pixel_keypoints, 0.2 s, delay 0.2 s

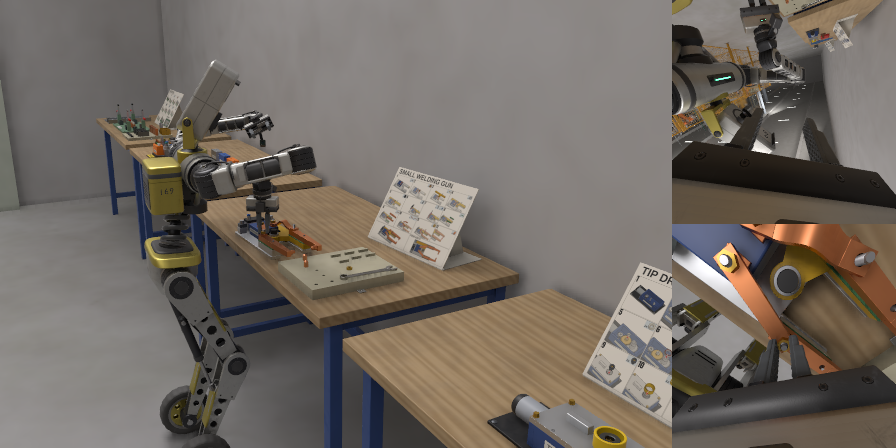R -263 20 2352, 0 95 30, 99 4 -11, 16. L -293 -362 2538, 20 36 -91, 89 -45 2, 56. Base. Camera 1664, 0 -95 -30

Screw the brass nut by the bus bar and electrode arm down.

R426459500425505502428507497 L422351500 B500500500
